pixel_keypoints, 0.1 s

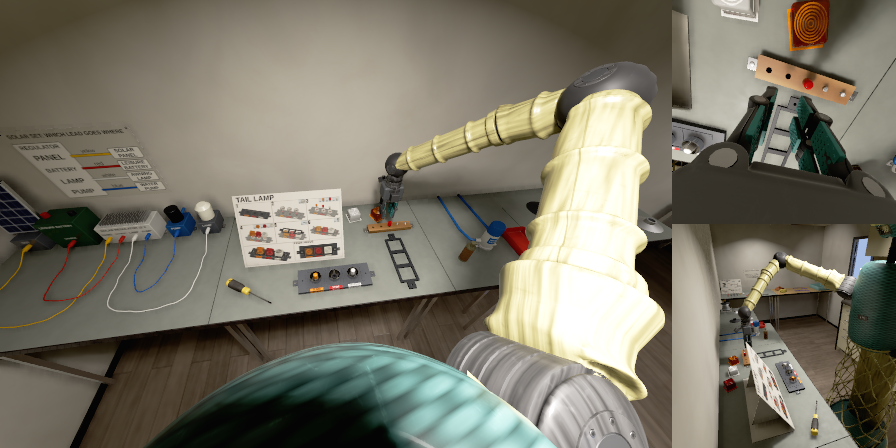R 221 -54 977, 0 69 72, 99 -10 10, 28. Base. Head -22 46. Camera 807, 0 -69 -72

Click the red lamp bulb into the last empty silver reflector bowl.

R559447535549480532560478532 B500500500 E500500
